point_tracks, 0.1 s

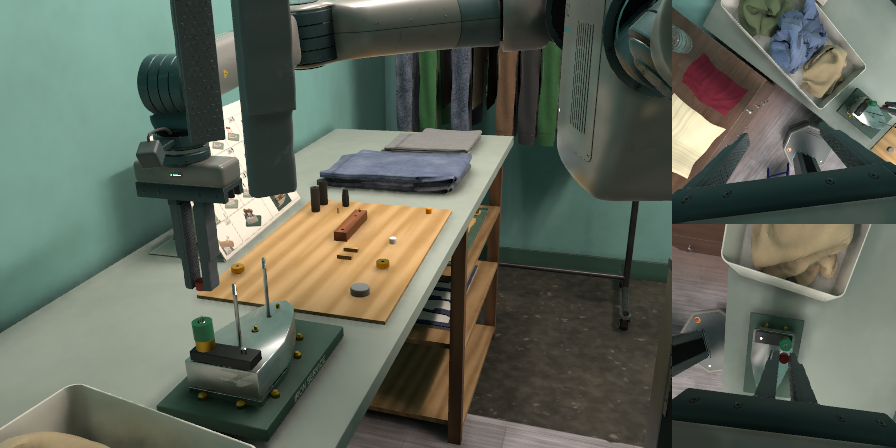R -179 73 892, 5 93 36, -93 -8 35, 17. L -62 -49 407, 4 93 36, -41 -31 86, 128. Base. Camera 565, -4 -93 -35
0: (189.1, 192.4, 0.849)
1: (212.8, 279.1, 0.886)
2: (188.9, 276.0, 0.899)
10: (211.3, -71.2, 0.365)
11: (203.2, 121.8, 0.471)
12: (273.4, 172.7, 0.344)
base: (0.000, 0.000, 0.000)

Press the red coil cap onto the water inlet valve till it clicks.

0: (188.0, 205.7, 0.850)
1: (207.8, 291.7, 0.888)
2: (190.3, 289.1, 0.897)
10: (211.5, -71.9, 0.365)
11: (203.4, 120.9, 0.472)
12: (273.4, 171.4, 0.345)
